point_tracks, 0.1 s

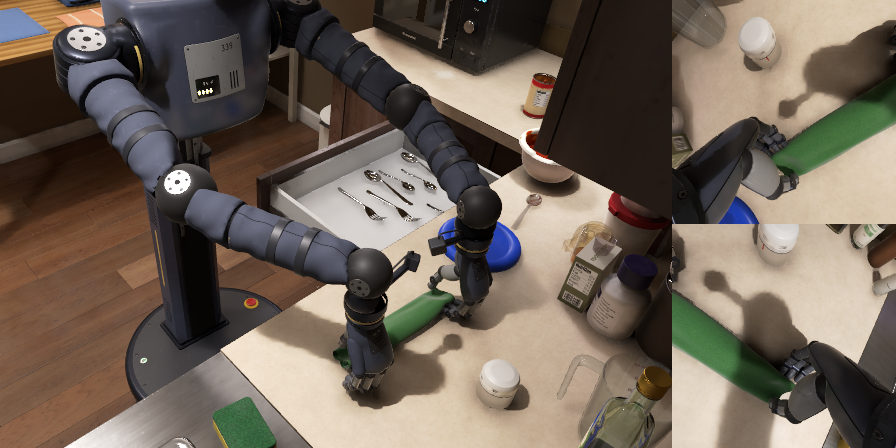R 30 226 1000, -42 38 83, 52 84 -12, 38, tips 15 20 125, 21 73 125, 4 73 125, -12 74 122, -28 75 109. L 201 140 1124, -42 38 83, -52 -85 12, 38, tips 15 -20 125, 21 -73 125, 4 -73 125, -12 -74 121, -27 -76 109. Base. Camera 1741, 7 -77 -63
0: (387.2, 341.6, 0.900)
1: (343.7, 341.6, 1.003)
2: (361.5, 371.1, 0.996)
3: (0.015, 0.020, 0.125)
4: (0.021, 0.073, 0.125)
5: (0.004, 0.073, 0.125)
6: (-0.012, 0.074, 0.122)
7: (-0.028, 0.075, 0.109)
10: (479.2, 277.3, 1.025)
11: (432.2, 283.1, 1.128)
12: (448.4, 309.2, 1.120)
13: (0.015, -0.020, 0.125)
14: (0.021, -0.073, 0.125)
15: (0.004, -0.073, 0.125)
16: (-0.012, -0.074, 0.121)
17: (-0.027, -0.076, 0.109)
base: (0.000, 0.000, 0.000)

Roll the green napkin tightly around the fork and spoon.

0: (385.5, 340.5, 0.896)
1: (342.2, 341.5, 0.999)
2: (360.7, 371.7, 0.991)
3: (0.015, 0.020, 0.124)
4: (0.022, 0.074, 0.125)
5: (0.004, 0.074, 0.126)
10: (480.2, 274.4, 1.024)
11: (433.6, 281.3, 1.127)
12: (450.5, 307.5, 1.119)
14: (0.021, -0.074, 0.126)
15: (0.004, -0.073, 0.126)
16: (-0.012, -0.073, 0.121)
17: (-0.028, -0.076, 0.110)
